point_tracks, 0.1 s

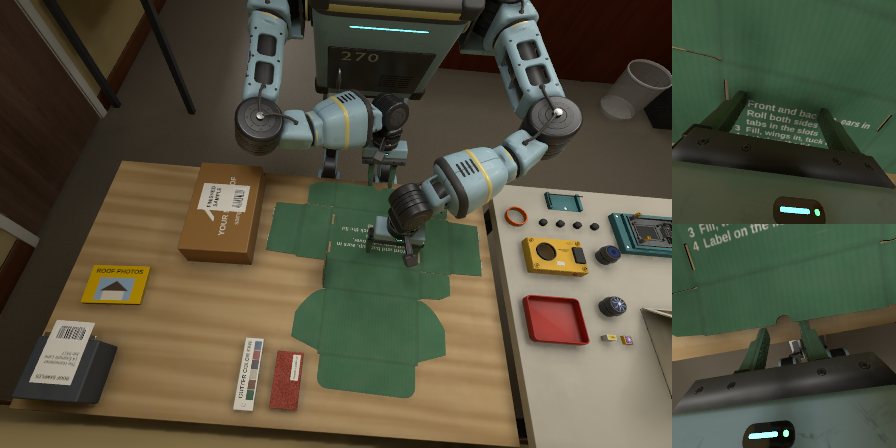R 123 -115 959, -2 72 69, -100 -6 4, 42. L 137 66 872, -5 48 87, -99 -13 1, 100. Base. Camera 805, 5 -47 -88
0: (384.3, 143.2, 0.876)
1: (390.6, 182.1, 0.957)
2: (368.0, 180.9, 0.960)
10: (399.7, 226.6, 0.767)
11: (365.8, 246.2, 0.873)
12: (413.1, 252.3, 0.871)
base: (0.000, 0.000, 0.000)

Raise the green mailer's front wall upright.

0: (383.1, 139.4, 0.873)
1: (385.2, 181.8, 0.943)
2: (371.1, 181.0, 0.944)
10: (397.8, 229.2, 0.782)
11: (364.7, 247.7, 0.888)
12: (411.3, 253.9, 0.886)
